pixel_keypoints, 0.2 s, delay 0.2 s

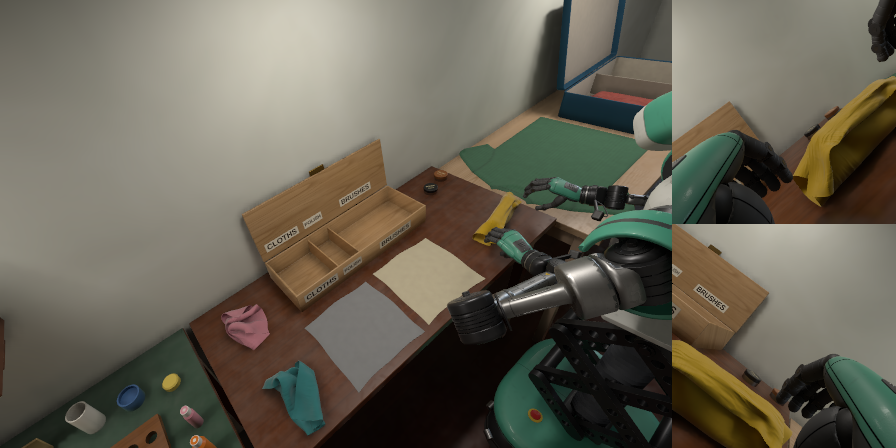R 681 -80 1182, -45 34 83, -69 -72 -7, 47, tips 15 16 124, 21 78 125, 4 78 126, -13 79 122, -27 80 109. L 524 68 1095, -11 20 97, 37 92 -14, 40, tips 15 -19 124, 21 -74 125, 4 -75 125, -13 -75 122, -27 -77 109. Base. Camera 1692, -15 -75 -65

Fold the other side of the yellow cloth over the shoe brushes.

R721436489695472490680446491t501496500i500503500m500503500r500503500l500503500 L671524495656548493648517498t500504500i500496500m500496500r500496500l500496500 B500500500
